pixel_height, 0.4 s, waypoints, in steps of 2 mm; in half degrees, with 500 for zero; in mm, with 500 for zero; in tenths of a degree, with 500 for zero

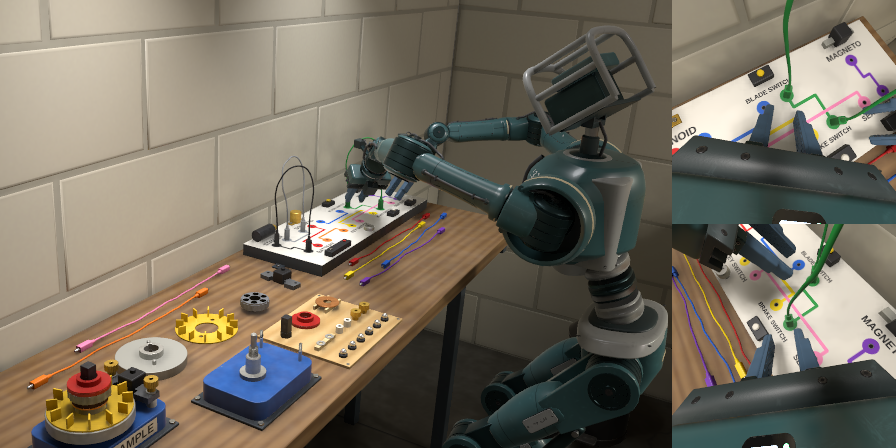R 201 629 2015, -53 75 -39, -61 -3 79, 29. L 89 628 1957, -28 78 56, 93 9 35, 29. Base. Camera 1523, 2 34 94, 100 -6 0

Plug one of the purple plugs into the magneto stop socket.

R401190452523494478500 L358197453469515501500
